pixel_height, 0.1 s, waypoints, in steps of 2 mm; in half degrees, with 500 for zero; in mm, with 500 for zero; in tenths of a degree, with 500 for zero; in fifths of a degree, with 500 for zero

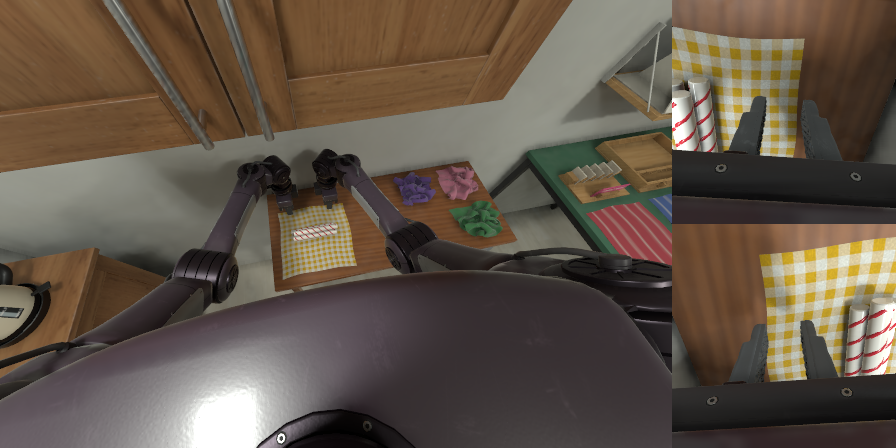R -28 715 453, 0 100 0, 21 0 -98, 28. L -173 717 429, 0 100 0, -20 0 98, 30. Base. Head -12 63. Camera 1529, 0 89 45, 100 0 0

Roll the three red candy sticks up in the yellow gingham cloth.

R328201403500499500500 L290207402500499500497 B500500500 E495499
